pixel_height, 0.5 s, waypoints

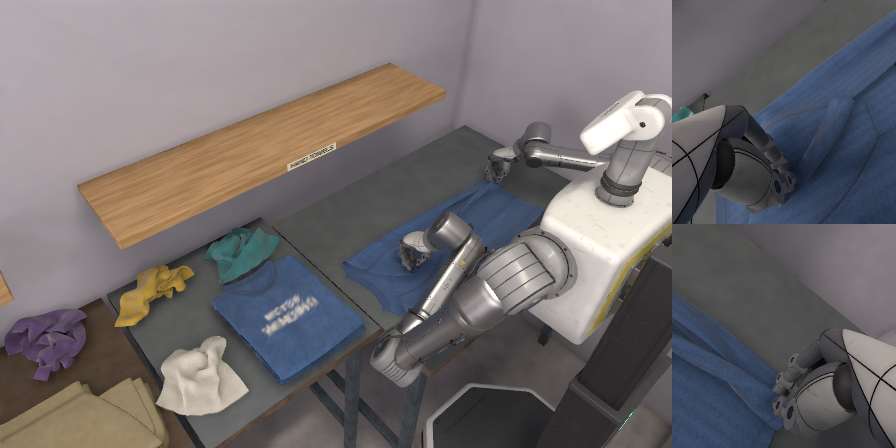R 560 1104 1437, 6 100 -8, -64 10 77, 0, tips 19 52 130, 25 65 135, 6 62 134, -11 59 131. L 235 1094 1029, 4 100 -5, 64 -7 -77, 0, tips 19 -53 130, 18 -66 136, 6 -60 134, -11 -57 131. Base. Camera 1139, 0 67 74, 100 0 0

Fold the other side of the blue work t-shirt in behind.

R492171058t502524486i497479491m500492496r500500500 L405243090509500507500t502476486i503525490m501506497 B500501500
